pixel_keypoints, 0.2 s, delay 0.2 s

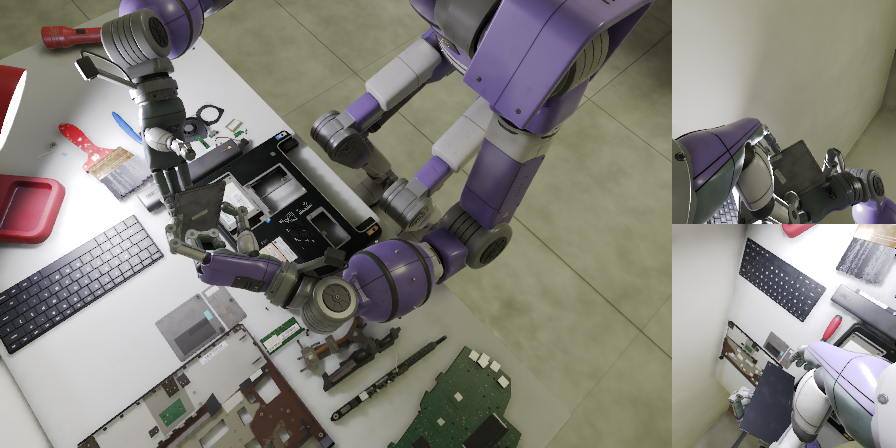R -210 -45 674, 56 76 -32, -30 55 78, 96, tips 14 -27 114, 21 121 115, 4 121 116, -13 122 112. L -187 -17 664, -53 -79 31, 76 -27 59, 40, tips 15 -11 113, 15 -87 114, 7 -44 64, -10 -42 57. Base. Camera 788, 8 -45 -89

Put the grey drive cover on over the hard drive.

R317367498357418497351490499t501500499i500501500m500500500r500500500 L416577514383462479354481493t499494498i502510499m500501501r500500500 B500500500
